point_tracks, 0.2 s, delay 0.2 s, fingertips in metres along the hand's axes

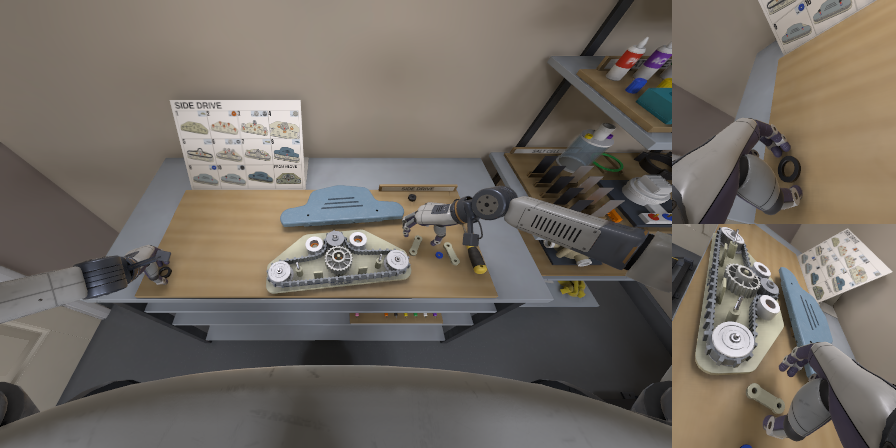R 246 37 715, 0 58 81, -88 -39 28, 62, tips 15 8 124, 24 85 126, 6 86 125, -10 40 66, -21 39 59. L -494 135 702, 0 58 81, 43 74 -53, 48, tips 15 -15 124, 24 -78 125, 6 -78 125, -10 -40 67, -21 -39 59. Base. Head 0 54. Camera 676, 0 -58 -81
0: (432.9, 209.9, 0.617)
1: (433.6, 241.5, 0.703)
2: (405.9, 230.1, 0.726)
3 thumb: (0.015, 0.008, 0.124)
4 index: (0.024, 0.085, 0.126)
5 middle: (0.006, 0.086, 0.125)
6 ring: (-0.010, 0.040, 0.066)
7 little: (-0.021, 0.039, 0.059)
10: (134.2, 249.4, 0.604)
11: (162.7, 280.4, 0.684)
12: (161.4, 260.5, 0.720)
13 thumb: (0.015, -0.015, 0.124)
14 index: (0.024, -0.078, 0.125)
15 middle: (0.006, -0.078, 0.125)
16 ring: (-0.010, -0.040, 0.067)
17 little: (-0.021, -0.039, 0.059)
base: (0.000, 0.000, 0.000)
head: (-0.001, 0.951)

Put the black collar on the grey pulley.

0: (432.8, 210.0, 0.617)
1: (433.5, 241.6, 0.703)
2: (405.9, 230.1, 0.726)
7 little: (-0.021, 0.040, 0.059)
10: (134.3, 249.4, 0.605)
11: (162.6, 278.9, 0.687)
12: (161.5, 261.9, 0.717)
13 thumb: (0.015, -0.020, 0.124)
14 index: (0.024, -0.073, 0.125)
15 middle: (0.006, -0.073, 0.125)
head: (-0.003, 0.950)
